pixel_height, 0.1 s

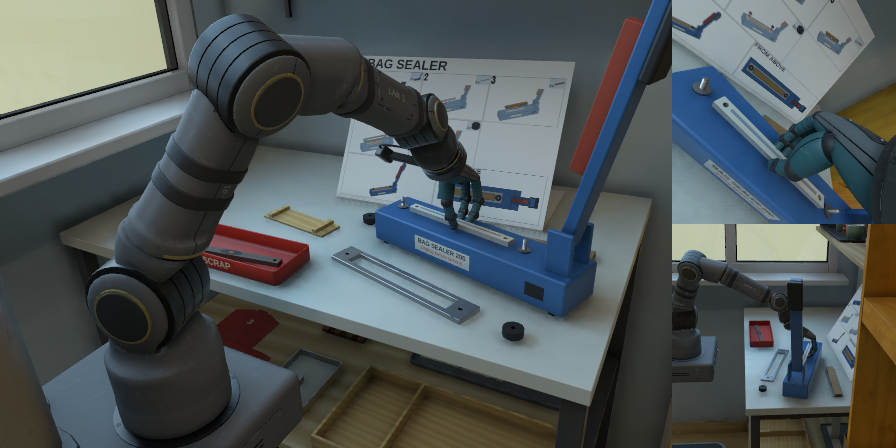R 167 410 839, 0 100 0, 76 0 65, 11, tips 13 27 104, 18 51 105, 3 51 105. Base. Camera 484, -3 43 90, 100 7 0

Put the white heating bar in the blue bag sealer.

R458220071500501500489t500507498i499496498m501498498 B500500500
